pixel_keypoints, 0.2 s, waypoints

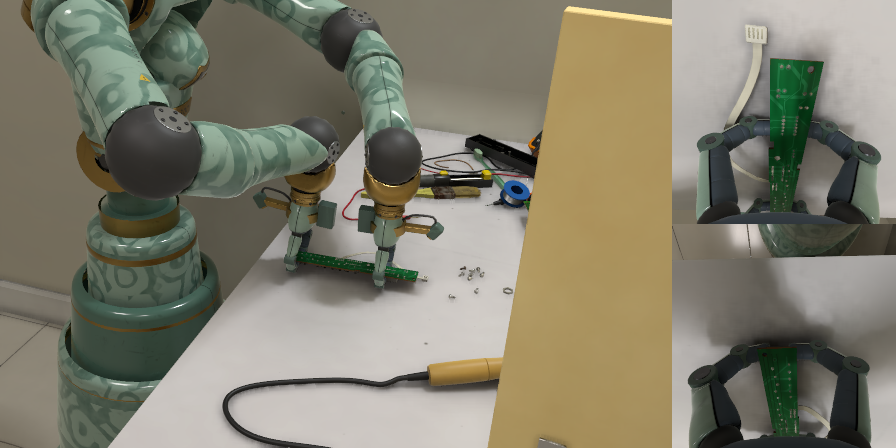R -51 54 1007, -12 86 49, 26 -45 86, 10, tips 0 -14 83, 0 7 83. L 61 72 982, -4 88 47, -26 45 -85, 11, tips 0 14 83, 0 -8 82. Camera 528, 4 -88 -48

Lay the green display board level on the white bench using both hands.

R470436499458564503463553495t500505498i500493497 L553455499545587504548576495t500495498i500507498
